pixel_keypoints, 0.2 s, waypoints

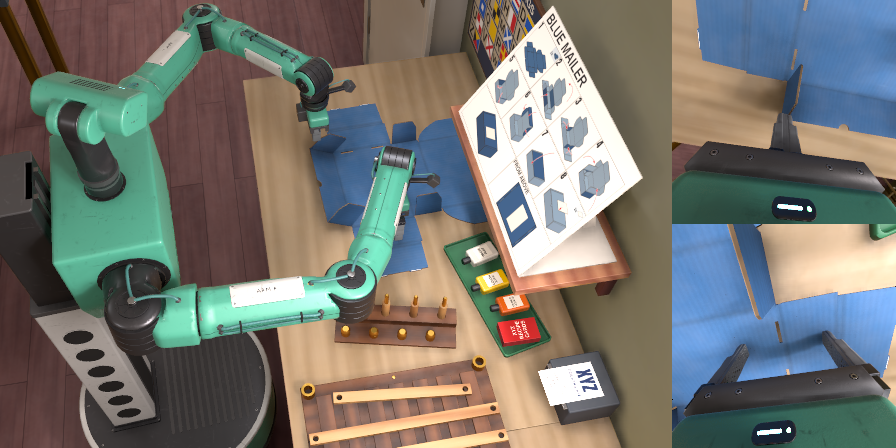R 140 -19 1832, 2 57 82, 19 81 -56, 110. L -51 -227 1891, 0 56 83, 21 81 -55, 0. Base. Camera 2373, -1 -57 -82

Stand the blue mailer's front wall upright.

R557450508548461508561526506 L488313499490366499489358499 B500500500
